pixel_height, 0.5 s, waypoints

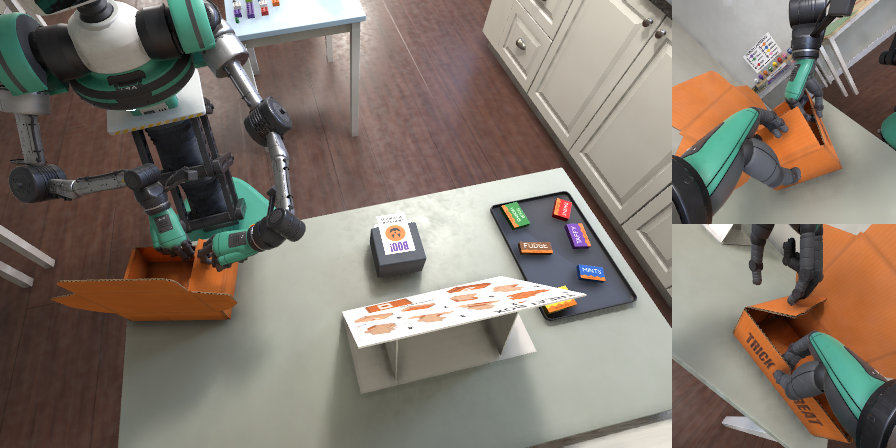R -414 874 451, 3 100 -5, 39 -6 -92, 0, tips 19 43 121, 21 56 123, 7 51 123, -10 43 55, -22 42 51. L -294 812 399, -36 93 -4, 92 36 12, 59, tips 15 -10 125, 24 -85 125, 7 -83 125, -10 -40 66, -21 -39 60. Base. Camera 927, -3 86 52, 100 4 0

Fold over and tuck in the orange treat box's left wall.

R191252038502500502500t501528484i499486494m497485492r500500500l501499501 L222263102500505492501t500500500i500499501m500500500r500500500l501500500
